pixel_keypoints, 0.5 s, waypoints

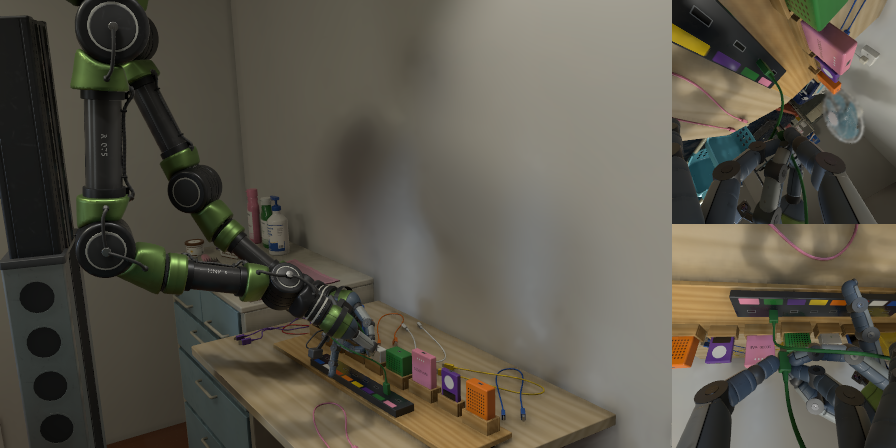R 61 262 1515, 53 58 62, -68 -15 72, 55, tips 0 -13 142, 12 104 128, -12 13 144. L 65 260 1540, 45 65 -61, 72 -67 -17, 47, tips 0 8 152, 12 -103 129, -12 -8 146. Base. Camera 748, -5 -97 -23

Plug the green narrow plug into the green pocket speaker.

R497643500543694497514677503t500493503i500500500m500508502 L503620501537669502520691500t500487497i500499500m500507497 B500500500
